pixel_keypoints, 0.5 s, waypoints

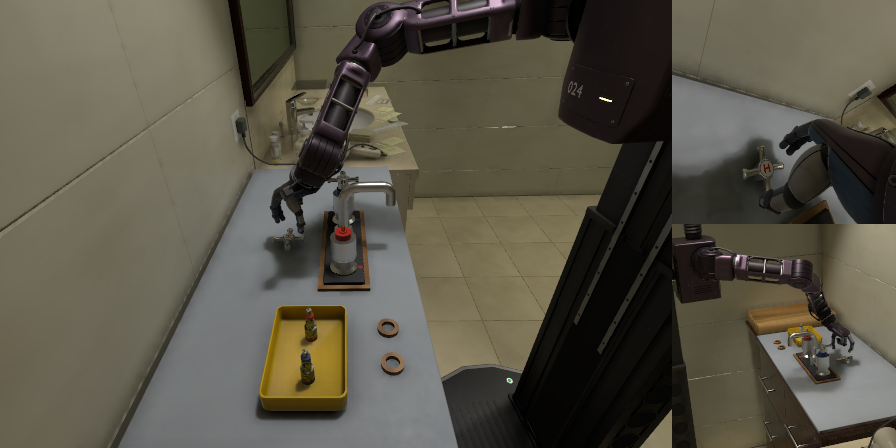R -101 -2 791, 4 84 54, -72 -35 59, 56, tips 13 5 105, 20 74 105, 5 74 106, -8 34 56, -18 33 50. Base. Camera 1321, -3 -84 -54

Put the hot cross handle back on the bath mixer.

R445431519462513518440495517t500500500i500500500m500500500r500500500l500500500 B500500500
